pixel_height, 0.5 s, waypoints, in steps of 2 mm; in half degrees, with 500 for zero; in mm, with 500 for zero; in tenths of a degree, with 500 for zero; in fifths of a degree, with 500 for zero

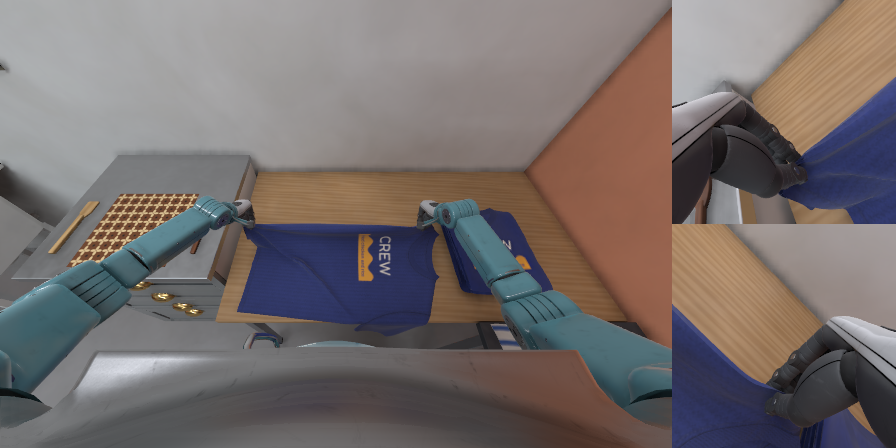R 299 645 452, 0 100 0, 0 0 100, 0, tips 11 32 125, 21 45 124, 4 49 126. L -300 646 455, 0 100 0, 0 0 -100, 0, tips 18 -35 125, 21 -51 126, 5 -50 125. Base. Head 0 55. Camera 1574, 0 82 57, 100 0 0

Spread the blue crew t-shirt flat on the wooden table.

R420223465500500500499t509541480i497478487m501486492 L250223464500500500500t502461480i497526486m499511493
